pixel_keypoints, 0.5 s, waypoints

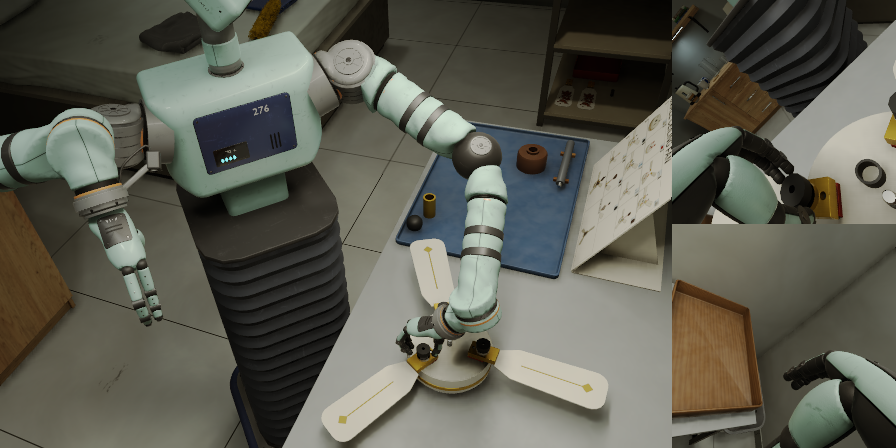R -249 86 836, 10 73 67, 38 60 -71, 81, tips 13 -10 103, 18 89 104, 3 90 105. L 169 245 1244, 10 73 68, 94 15 -30, 34, tips 13 -16 105, 18 -63 105, 4 -63 106. Base. Camera 1938, -10 -73 -67

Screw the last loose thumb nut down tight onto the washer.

R283494500305558500318634500 L585626501591679510579690490t501484497i500511498m500508498
